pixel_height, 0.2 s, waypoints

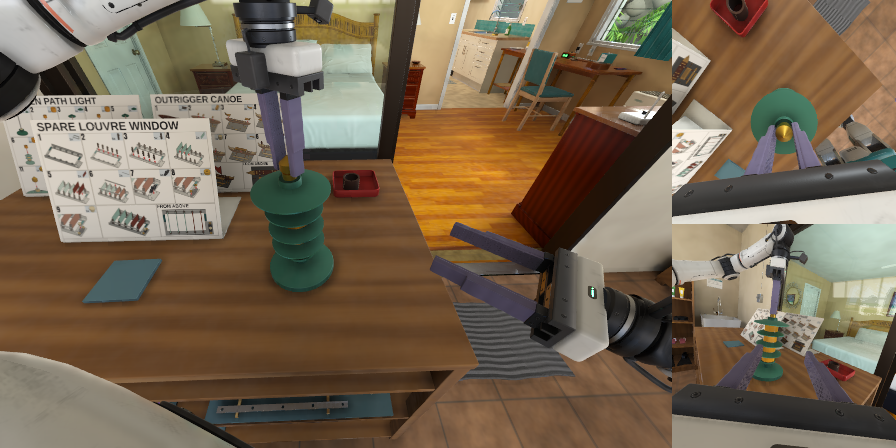R 171 267 246, -80 0 60, 60 0 80, 77. L -80 198 372, 0 100 0, 79 0 -61, 29. Base. Head 21 42. Camera 467, 0 67 75, 100 0 0

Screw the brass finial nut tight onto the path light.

R450247200500499500500 L287163269500512500513 B500500500 E499500
